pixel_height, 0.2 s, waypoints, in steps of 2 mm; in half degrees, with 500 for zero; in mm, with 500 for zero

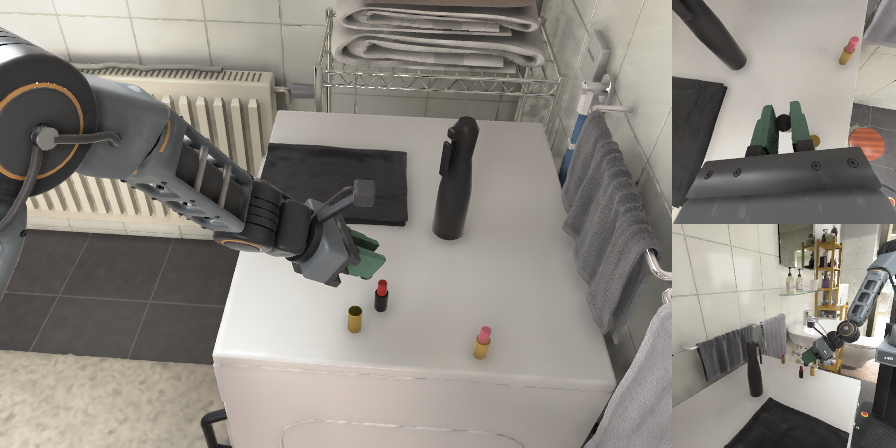R 44 600 566, 76 60 23, 27 2 -96, 18. Camera 1551, 0 69 72, 100 0 0

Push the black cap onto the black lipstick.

R370264476500501500482
